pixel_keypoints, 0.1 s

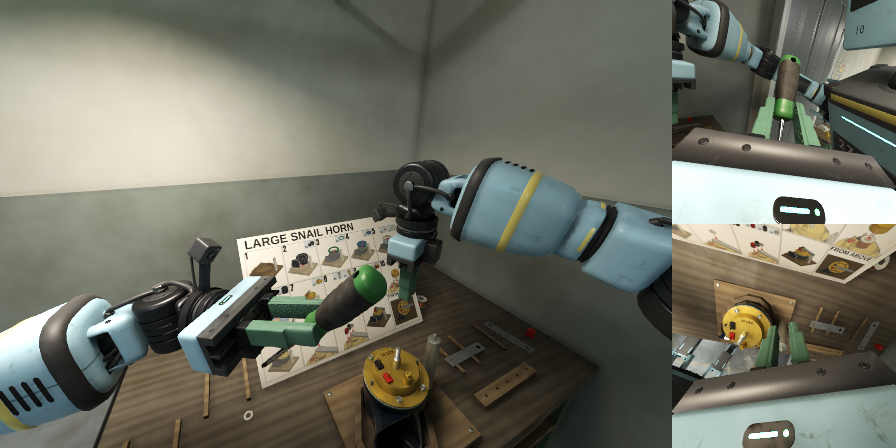R 137 128 460, -1 94 35, 62 -27 74, 15. L -24 101 248, 93 -10 -34, -30 33 -90, 26. Base. Camera 469, 0 -94 -34

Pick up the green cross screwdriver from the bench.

R577512499566604499573591499 L388637499472653549479634454 B500500500
